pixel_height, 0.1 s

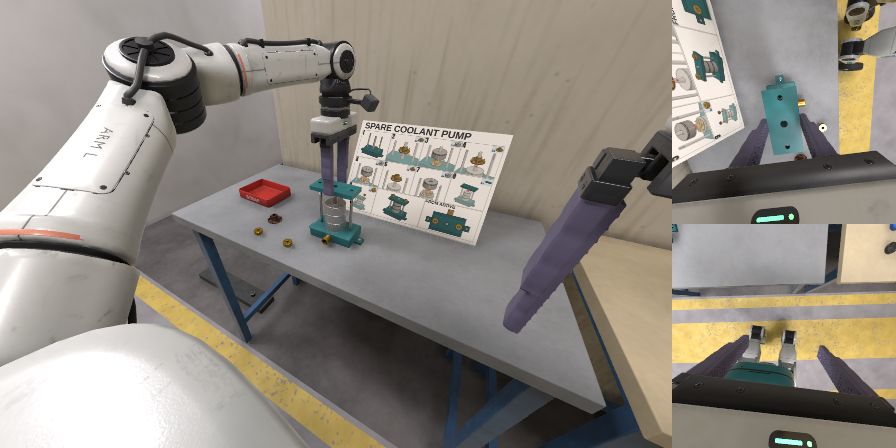R 204 164 66, 0 100 0, 78 0 -63, 128. L -1 248 532, 0 100 0, -49 0 -87, 58. Base. Camera 407, 0 57 82, 100 0 0

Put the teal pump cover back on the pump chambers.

R645372242 L334186155500500500489
